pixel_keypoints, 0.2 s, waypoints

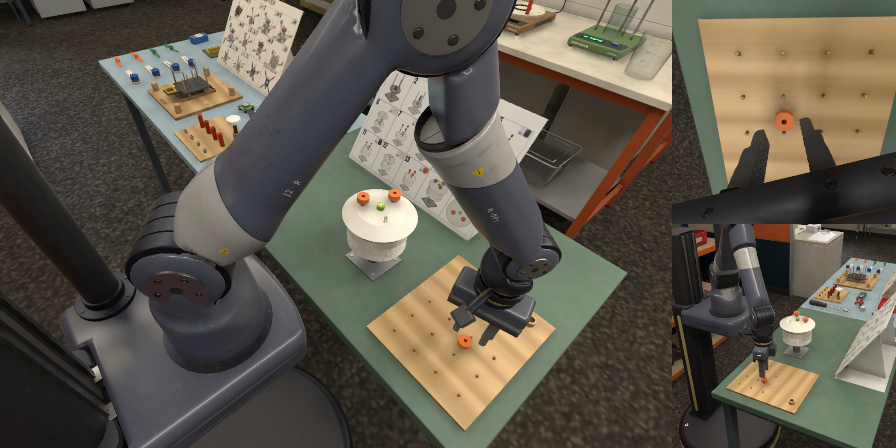R 233 183 630, -2 69 72, -82 -42 38, 36. Base. Camera 644, 2 -69 -72

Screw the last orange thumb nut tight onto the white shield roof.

R654606519646675517616651515 B500500500
